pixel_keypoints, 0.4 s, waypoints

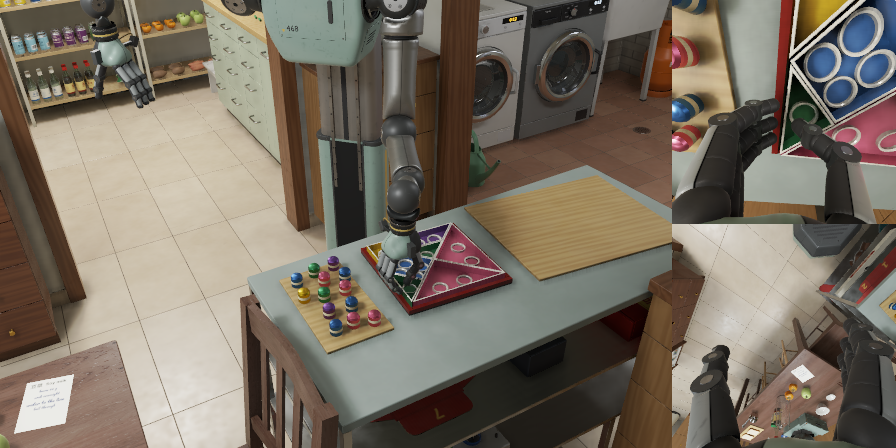R -547 -326 1613, 6 84 54, 92 17 -36, 126, tips 0 -75 145, 23 74 147, 0 74 147, -23 74 147. L 156 139 1530, 2 86 51, 92 -21 32, 15, tips 0 18 144, 23 -14 146, 0 -15 146, -23 -15 146. Base. Camera 1817, -6 -84 -54

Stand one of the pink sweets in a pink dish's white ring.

R274239500264304500309312500 L563507488570566490555573489t500501501i500497500m500496500r500497500 B500500500
